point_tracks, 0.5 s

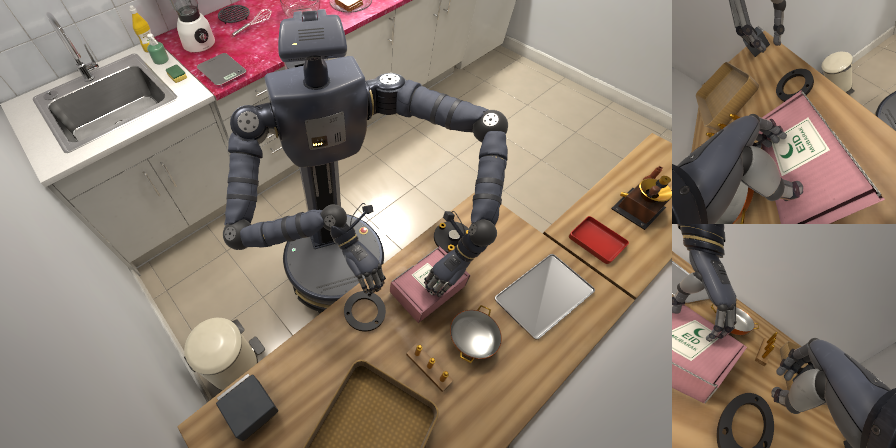R 109 164 1153, 24 74 63, 55 43 -71, 18, tips 15 30 124, 21 63 125, 4 63 125, -12 64 121, -27 65 109. L 317 162 1236, 8 46 89, 79 -57 22, 71, tips 15 -4 124, 21 -89 126, 4 -91 125, -13 -90 122, -28 -91 109. Base. Camera 1220, -5 -57 -82
0: (365.2, 251.3, 1.077)
1: (369.1, 276.8, 1.167)
2: (377.3, 283.9, 1.140)
3: (0.015, 0.030, 0.124)
4: (0.021, 0.063, 0.125)
5: (0.004, 0.063, 0.125)
6: (-0.012, 0.064, 0.121)
7: (-0.027, 0.065, 0.109)
10: (444.5, 261.2, 1.130)
11: (449.1, 267.0, 1.246)
12: (427.4, 284.7, 1.226)
13: (0.015, -0.004, 0.124)
14: (0.021, -0.089, 0.126)
15: (0.004, -0.091, 0.125)
16: (-0.013, -0.090, 0.122)
17: (-0.028, -0.091, 0.109)
base: (0.000, 0.000, 0.000)

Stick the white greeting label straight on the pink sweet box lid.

0: (365.4, 251.8, 1.077)
1: (364.7, 273.3, 1.182)
2: (382.3, 288.6, 1.124)
3: (0.015, 0.008, 0.125)
4: (0.021, 0.085, 0.125)
5: (0.004, 0.085, 0.125)
6: (-0.012, 0.085, 0.121)
7: (-0.027, 0.087, 0.110)
10: (449.0, 254.2, 1.108)
11: (453.4, 260.4, 1.224)
12: (431.2, 278.4, 1.205)
